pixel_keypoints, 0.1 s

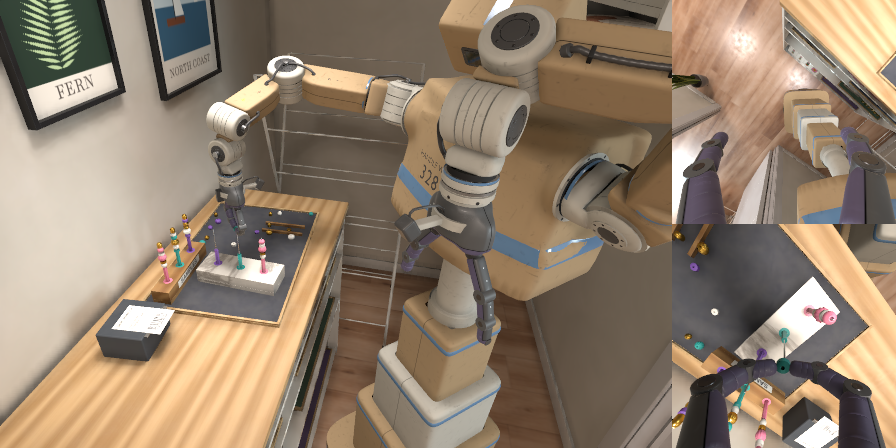R -267 19 1116, -4 84 54, 52 48 -71, 11, tips 0 -15 130, 0 13 130. L 138 91 540, -3 84 54, -49 -49 72, 126, tips 0 75 146, 0 -74 147. Base. Camera 806, 4 -84 -54

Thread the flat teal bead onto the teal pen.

R396454503399510499401515506t500503498i500497499 L623487500571557500646660500 B500500500
